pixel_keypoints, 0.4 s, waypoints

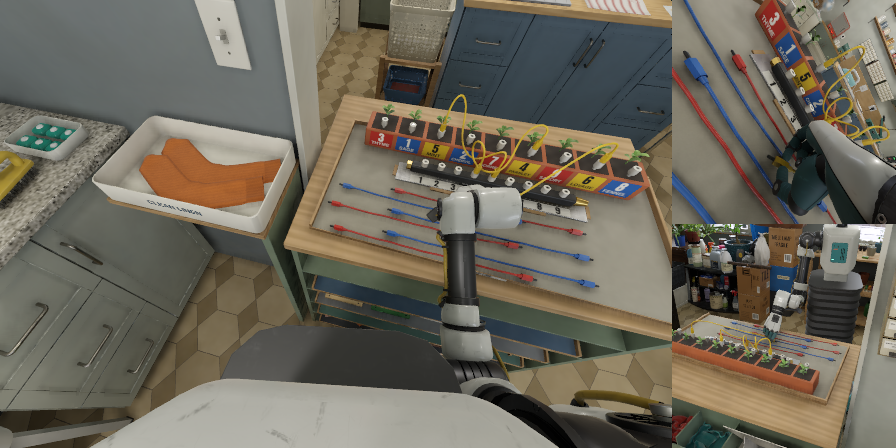R 327 -15 724, 27 51 82, 3 -85 53, 2, tips 18 34 107, 18 57 108, 6 44 64, -10 42 57, -22 42 52. Base. Head 3 57. Camera 631, 0 -53 -85

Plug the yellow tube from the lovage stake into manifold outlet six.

R629452512624497513624490507t501508496i502493496m500501499r500500499l500500499 B500500500
